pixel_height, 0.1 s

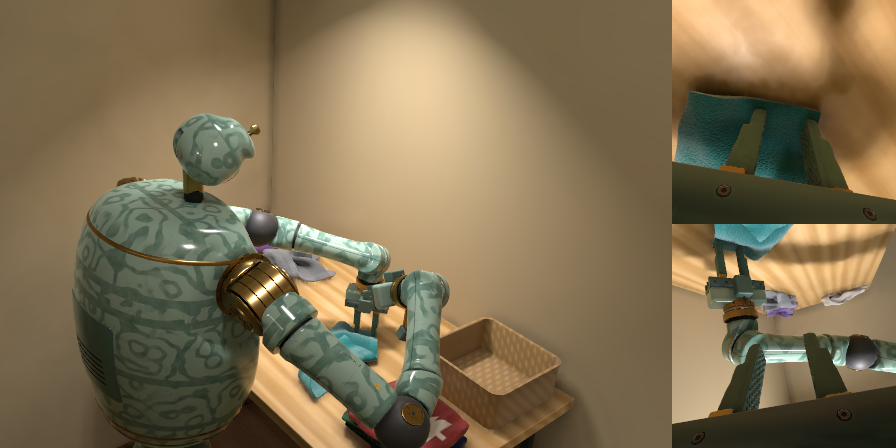R 134 788 1348, -37 50 78, -90 0 -43, 36. L 135 1022 1560, 0 100 0, 97 1 -25, 33. Base. Camera 1041, 2 42 91, 100 -6 0

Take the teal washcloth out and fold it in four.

R375292253 L364330015 B500500500
